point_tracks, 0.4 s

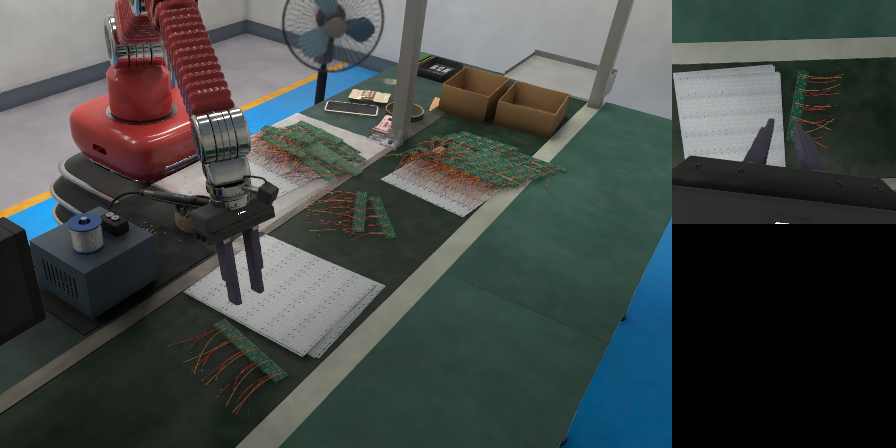R -152 112 1098, 8 90 43, -71 35 -61, 36. Camera 789, 7 -83 -55
0: (234.5, 225.6, 1.046)
1: (257.9, 282.7, 1.115)
2: (231.6, 296.5, 1.081)

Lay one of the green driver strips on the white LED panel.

0: (225.0, 251.2, 1.028)
1: (250.3, 308.6, 1.094)
2: (222.8, 323.2, 1.060)
